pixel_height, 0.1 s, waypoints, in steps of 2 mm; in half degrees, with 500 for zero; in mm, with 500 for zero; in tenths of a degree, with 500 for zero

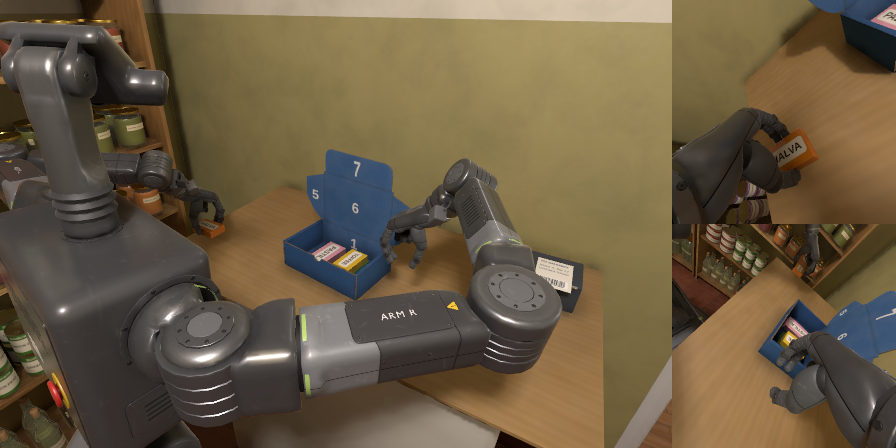R 145 464 674, 0 100 0, -84 0 55, 32, tips 15 23 124, 24 70 125, 6 70 125, -10 41 66, -21 39 60. L -350 528 926, 0 100 0, -55 0 -84, 45, tips 15 -15 124, 24 -75 125, 7 -74 125, -10 -42 56, -22 -42 51. Base. Camera 1469, 0 49 87, 100 -1 0

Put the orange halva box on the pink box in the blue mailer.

R402258502500501500501t500500500i500500500m499500500r500500500l500500500 L228213484500539500486t501485498i499506499m500508498r499501501l501500500 B500500500
